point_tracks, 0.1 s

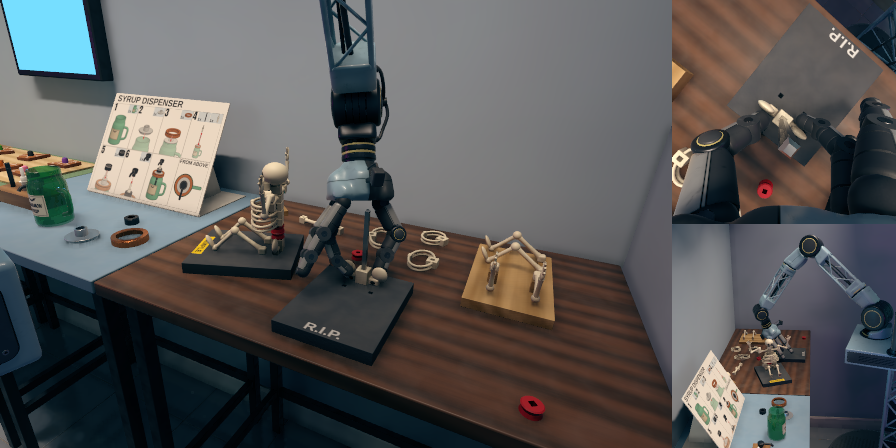R 45 68 690, 3 100 -2, -98 3 -20, 35, tips 0 -32 175, 30 106 172, 0 27 177, -30 100 174. Camera 380, 3 -92 -38
0: (359.0, 193.2, 0.692)
1: (376.6, 262.0, 0.695)
2: (345.8, 263.5, 0.684)
3: (0.000, -0.032, 0.175)
4: (0.030, 0.106, 0.172)
5: (0.000, 0.027, 0.177)
6: (-0.030, 0.100, 0.174)

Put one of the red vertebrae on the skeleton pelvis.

0: (359.9, 184.8, 0.686)
1: (378.1, 254.3, 0.688)
2: (346.1, 255.7, 0.677)
3: (0.000, -0.032, 0.176)
4: (0.030, 0.120, 0.161)
5: (0.000, 0.028, 0.177)
6: (-0.030, 0.116, 0.164)
